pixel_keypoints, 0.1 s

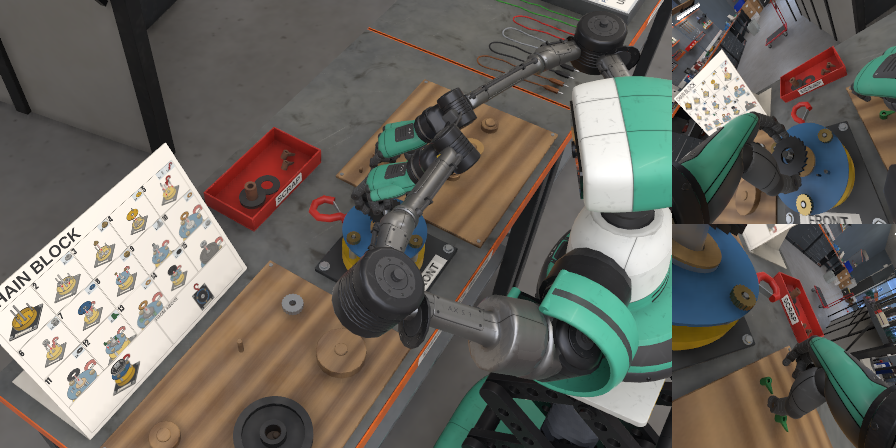R 119 -112 1527, 0 46 89, -100 -3 1, 34, tips 15 13 124, 15 81 125, 6 43 74, -10 40 66, -21 39 59. L 92 -27 1336, -1 64 77, 96 21 -17, 59, tips 15 -8 124, 24 -82 125, 7 -82 125, -10 -43 56, -22 -42 51. Base. Camera 2048, 0 -63 -77

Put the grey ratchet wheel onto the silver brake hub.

R560370500567419500545418500t500504500i500496500m500500500l500500500 L553410505566484505532474503t502477497i499511499m500511498r500500500l500500500 B500500500
